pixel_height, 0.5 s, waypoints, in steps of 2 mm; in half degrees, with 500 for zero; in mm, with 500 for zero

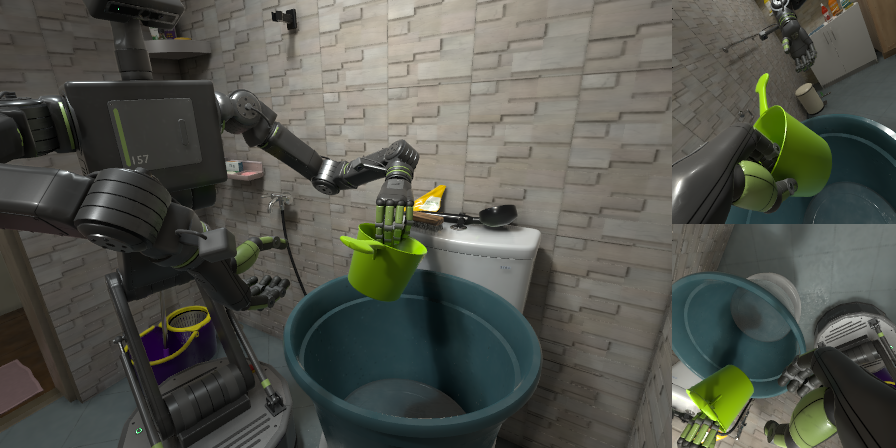R -93 220 458, 56 14 82, -10 99 -10, 43, tips 15 17 124, 21 76 125, 4 76 125, -12 77 122, -28 79 109. L 87 288 701, -14 95 -29, 22 32 92, 0, tips 16 -39 124, 22 -54 126, 5 -51 125, -12 -55 120, -26 -52 109. Camera 1153, -2 33 94, 100 5 0

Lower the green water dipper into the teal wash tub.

R287265464500500500499t500500500i500500500m500500499r500500500l500500500 L384233437505519466500t503472487i497524488m500501499r500500500l500503499
